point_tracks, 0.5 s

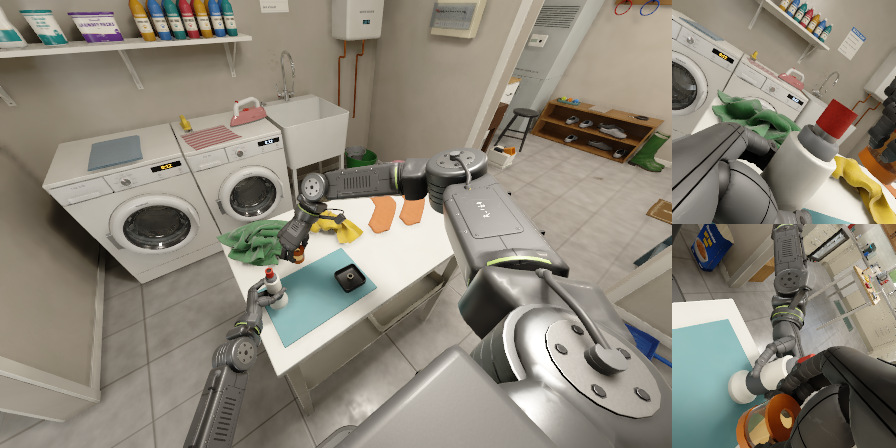R -111 82 651, -12 60 79, -61 58 -53, 30, tips 13 12 104, 20 56 105, 5 54 106, -8 33 49, -18 33 45. L -164 174 667, 68 -29 68, 71 50 -50, 25, tips 14 -19 104, 20 -55 105, 6 -58 105, -9 -36 47, -18 -35 43. Base. Head -33 43. Camera 663, 0 -73 -69
0: (294.4, 227.4, 0.556)
1: (301.2, 246.9, 0.665)
2: (288.4, 258.8, 0.638)
3: (0.013, 0.012, 0.104)
4: (0.020, 0.056, 0.105)
5: (0.005, 0.054, 0.106)
6: (-0.008, 0.033, 0.049)
7: (-0.018, 0.033, 0.045)
10: (236.1, 307.2, 0.586)
11: (281.6, 289.7, 0.656)
12: (272.3, 279.7, 0.678)
13: (0.014, -0.019, 0.104)
14: (0.020, -0.055, 0.105)
15: (0.006, -0.058, 0.105)
16: (-0.009, -0.036, 0.047)
17: (-0.018, -0.035, 0.043)
base: (0.000, 0.000, 0.000)
head: (-0.571, 0.755)

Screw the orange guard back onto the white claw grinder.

0: (253.8, 220.8, 0.482)
1: (269.2, 251.4, 0.578)
2: (259.5, 261.8, 0.555)
3: (0.014, 0.026, 0.102)
4: (0.020, 0.050, 0.103)
5: (0.005, 0.047, 0.103)
6: (-0.008, 0.035, 0.047)
7: (-0.018, 0.035, 0.042)
10: (236.0, 307.3, 0.586)
11: (280.0, 288.0, 0.659)
12: (273.7, 281.4, 0.674)
13: (0.012, -0.030, 0.102)
14: (0.020, -0.051, 0.104)
15: (0.006, -0.054, 0.104)
16: (-0.009, -0.036, 0.046)
head: (-0.568, 0.755)
